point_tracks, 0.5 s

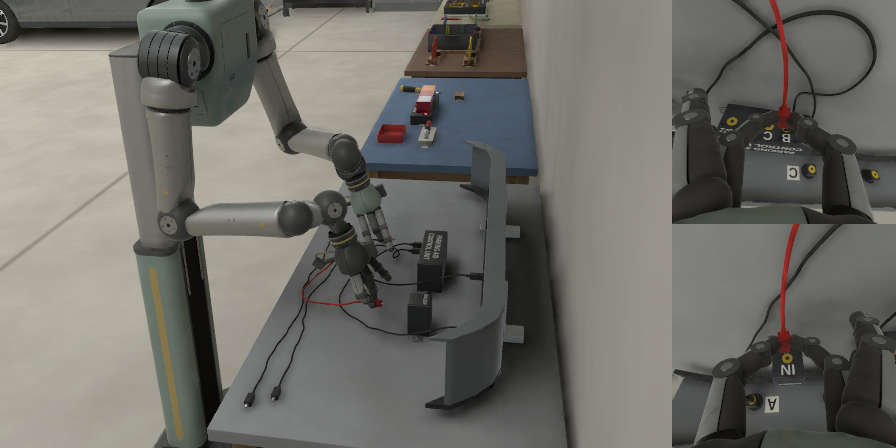R 80 167 1595, 40 86 30, 23 -42 88, 6, tips 0 -12 143, 23 78 145, 0 12 146, -23 88 141. L 120 30 1829, 41 84 35, 9 -42 91, 6, tips 0 12 143, 23 -87 141, 0 -12 146, -23 -87 141. Base. Camera 896, -4 -91 -42
0: (349.5, 252.0, 1.559)
1: (369.8, 300.8, 1.584)
2: (372.0, 294.8, 1.607)
3: (0.000, -0.012, 0.143)
4: (0.023, 0.078, 0.145)
5: (0.000, 0.012, 0.146)
6: (-0.023, 0.088, 0.141)
10: (363.3, 194.6, 1.788)
11: (382.0, 232.6, 1.841)
12: (381.7, 237.0, 1.818)
13: (0.000, 0.012, 0.143)
14: (0.023, -0.087, 0.141)
15: (0.000, -0.012, 0.146)
16: (-0.023, -0.087, 0.141)
base: (0.000, 0.000, 0.000)

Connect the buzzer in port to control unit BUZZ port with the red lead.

0: (365.4, 260.3, 1.557)
1: (386.4, 307.5, 1.587)
2: (387.5, 302.8, 1.605)
3: (0.000, 0.022, 0.121)
5: (0.000, -0.039, 0.101)
6: (-0.023, 0.089, 0.141)
10: (367.9, 196.4, 1.787)
11: (387.0, 236.0, 1.831)
12: (385.5, 239.4, 1.814)
13: (0.000, -0.021, 0.121)
15: (0.000, 0.039, 0.101)
